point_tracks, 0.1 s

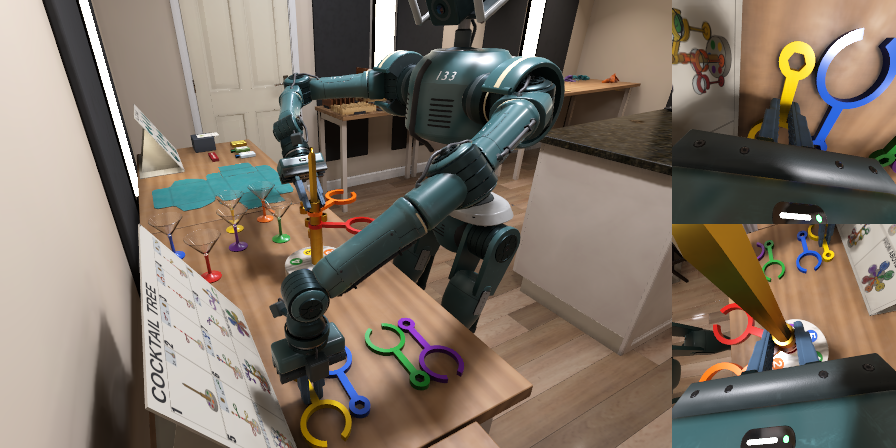R -52 -49 898, 33 91 -25, -90 22 -38, 27. L -42 291 648, 2 89 45, 90 -22 38, 13. Base. Camera 566, -2 -89 -46
0: (297.8, 159.0, 0.928)
1: (322.1, 200.5, 0.907)
2: (304.2, 204.5, 0.889)
10: (307.0, 339.3, 0.594)
11: (319.5, 387.9, 0.654)
12: (302.0, 395.2, 0.642)
base: (0.000, 0.000, 0.000)

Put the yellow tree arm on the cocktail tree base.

0: (297.8, 158.9, 0.929)
1: (317.3, 201.5, 0.903)
2: (309.0, 203.3, 0.894)
10: (307.1, 339.3, 0.594)
11: (316.2, 389.4, 0.652)
12: (305.5, 393.9, 0.644)
